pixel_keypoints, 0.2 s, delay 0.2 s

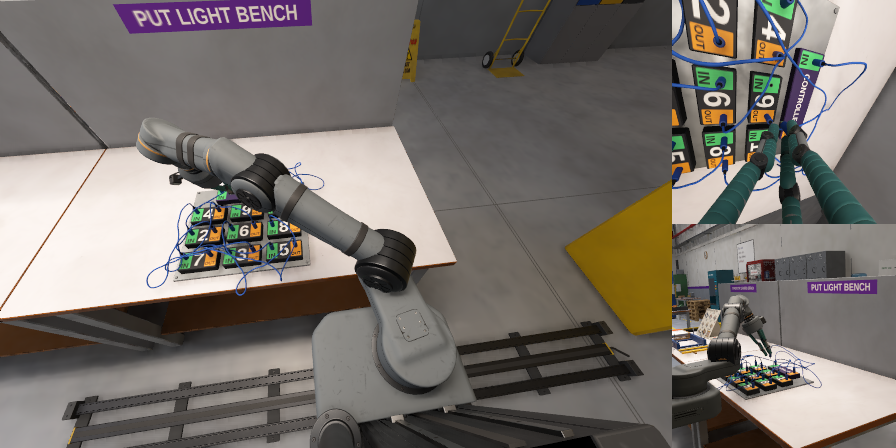R -325 -118 779, 10 17 98, -87 -46 17, 16. Base. Head -8 55. Camera 710, 0 -57 -82

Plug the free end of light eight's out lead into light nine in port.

R370448533394462533388456528 B500500500 E499500
